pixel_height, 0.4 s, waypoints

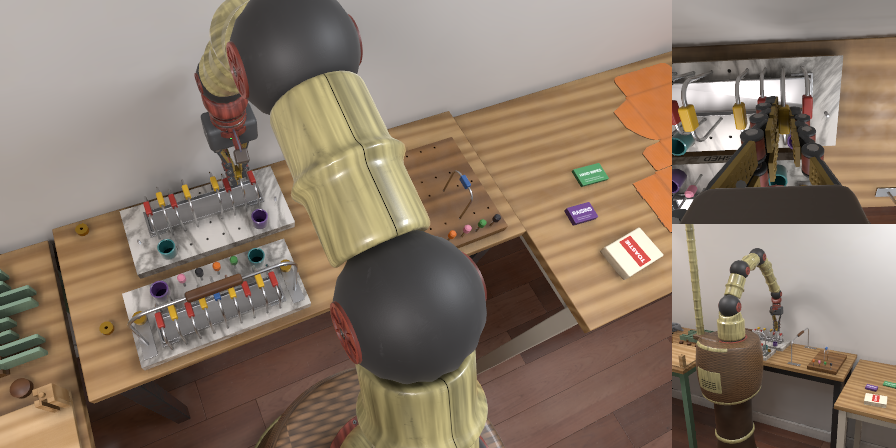R -118 898 571, 1 100 0, 92 -1 40, 11. Base. Camera 1005, 9 89 45, 99 -10 0

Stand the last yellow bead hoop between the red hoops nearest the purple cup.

R237173098500500502489 B500500500
